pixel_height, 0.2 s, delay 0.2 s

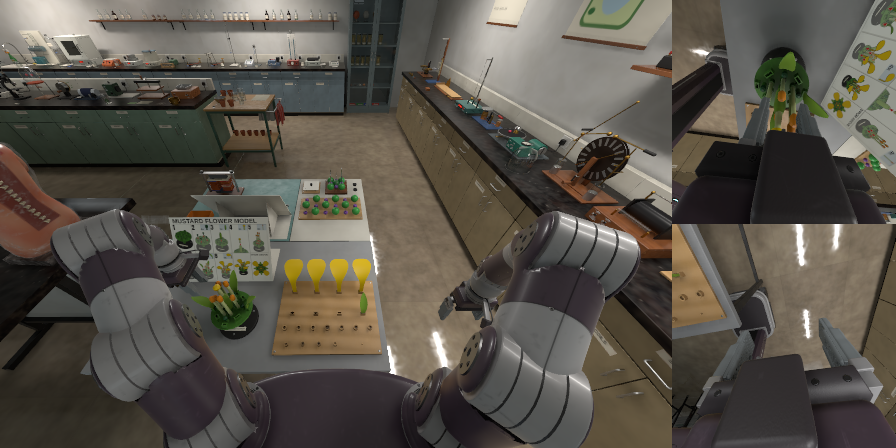R 374 670 292, 0 100 0, 100 0 0, 94. L -442 650 376, 13 99 0, -1 0 100, 40. Base. Camera 900, 0 70 71, 100 0 0

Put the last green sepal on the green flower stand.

R458313229500500500500 L229277286496508499500 B500500500
